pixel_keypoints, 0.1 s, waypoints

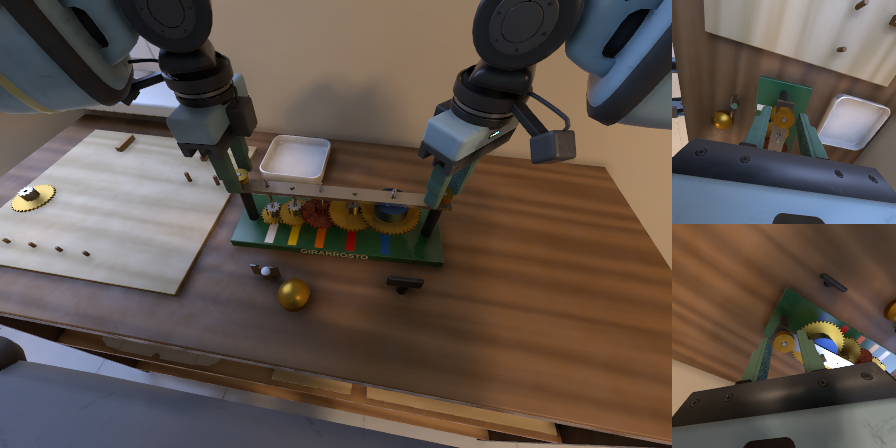R 153 -46 384, 0 61 79, -81 46 -35, 37. L -145 -74 406, 1 61 79, 13 -79 60, 37. Base. Head 9 52. Camera 1195, 0 -61 -79

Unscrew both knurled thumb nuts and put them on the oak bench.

R641332501626448481587453522 L371306498416409491388441507 B500500501 E499500
